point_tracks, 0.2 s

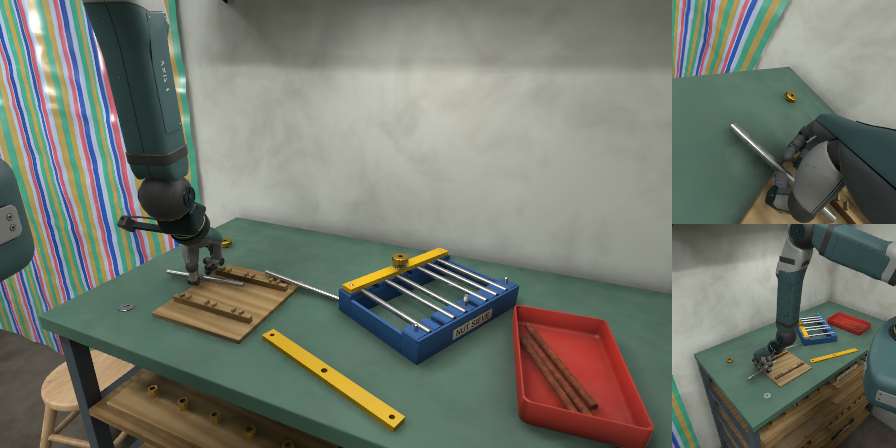R -253 108 796, -7 93 37, 25 -34 91, 7, tips 17 31 106, 18 63 107, 7 44 74. Base. Camera 393, 0 -93 -36
0: (201.1, 221.3, 0.752)
1: (200.5, 282.2, 0.784)
2: (208.0, 275.6, 0.808)
3: (0.017, 0.031, 0.106)
4: (0.018, 0.063, 0.107)
5: (0.007, 0.044, 0.074)
base: (0.000, 0.000, 0.000)

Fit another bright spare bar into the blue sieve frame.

0: (201.1, 222.4, 0.752)
1: (200.6, 283.1, 0.784)
2: (208.2, 276.5, 0.809)
base: (0.000, 0.000, 0.001)
